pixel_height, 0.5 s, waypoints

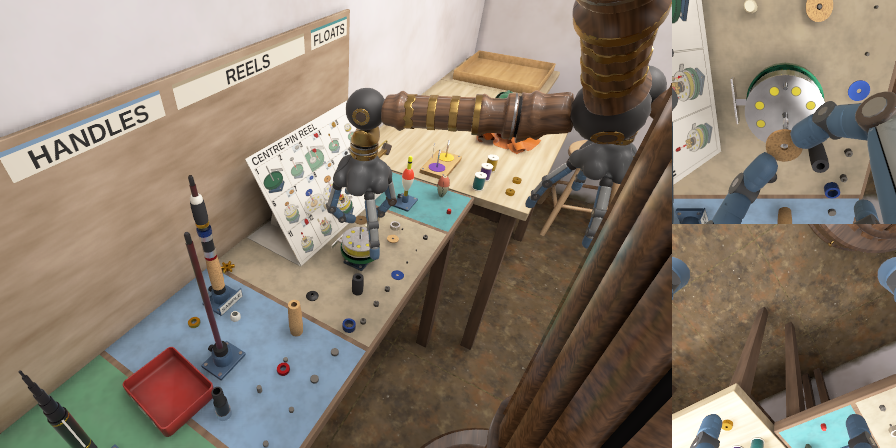R 560 579 761, 0 100 0, -95 0 31, 195, tips 0 -110 179, 109 0 179, 0 109 179, -109 0 179. L 60 634 794, 0 100 0, 98 0 21, 24, tips 0 22 163, 127 0 173, 0 -22 163, -122 0 174. Base. Camera 764, 0 63 78, 100 0 0

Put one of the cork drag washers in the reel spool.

R582209185 L360225110500500500485t500497498i505500496m500506496r500500500 B500500500
